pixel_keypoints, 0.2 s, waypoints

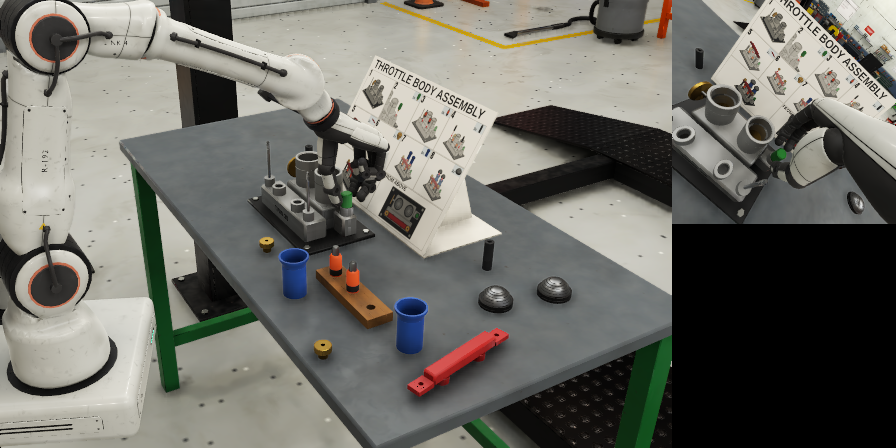R 22 -60 1510, -1 88 48, 76 -31 57, 30, tips 21 41 177, 34 92 178, 9 92 178, -14 57 93, -31 56 83. Base. Camera 764, 0 -88 -48

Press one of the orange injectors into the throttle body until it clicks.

R511350487499444486521431490t500497500i500503500m500503500r500500500l500500502 B500500500
